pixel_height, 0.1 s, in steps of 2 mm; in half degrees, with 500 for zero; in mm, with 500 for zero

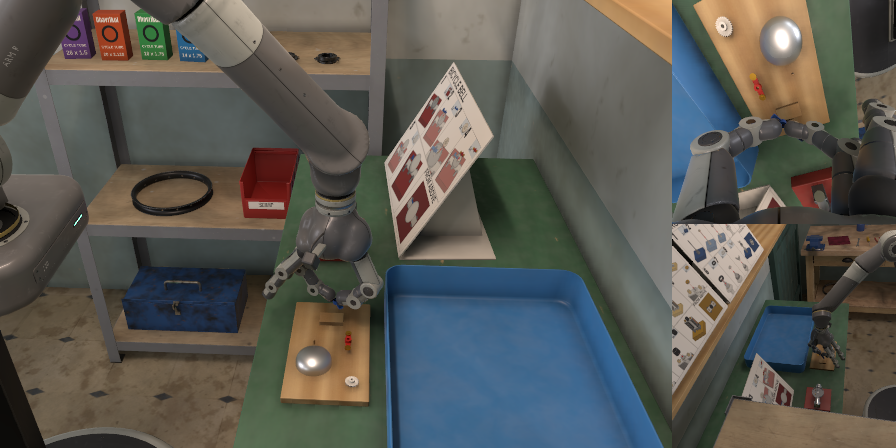R -1 632 774, 0 100 0, -90 0 43, 2, tips 0 -15 158, 30 107 170, 0 10 160, -30 107 170. Camera 1517, 0 53 85, 100 0 0

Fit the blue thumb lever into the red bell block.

R334296445500501500498t500503498i500499500m500495498r500499500
